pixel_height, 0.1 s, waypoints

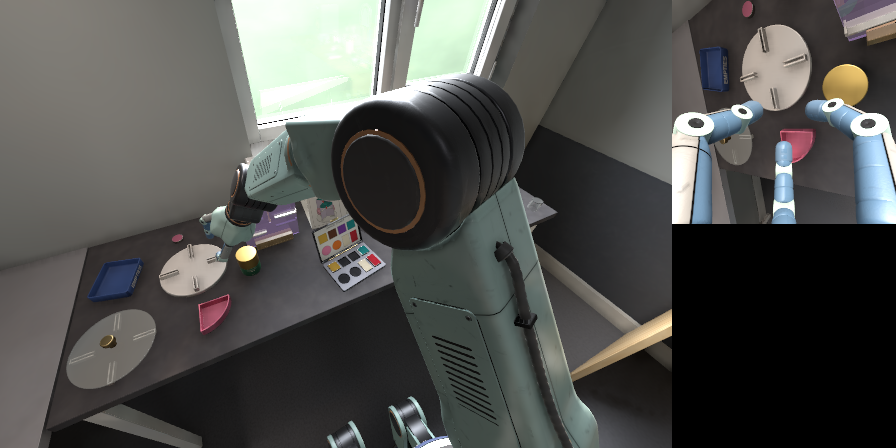R -278 497 431, -55 81 20, 76 58 -29, 46, tips 0 -31 147, 27 16 147, -26 15 147. Base. Camera 669, 0 71 71, 100 0 0

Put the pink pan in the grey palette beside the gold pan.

R221241172499500499501t500500500i500500500m500500500 B501501500
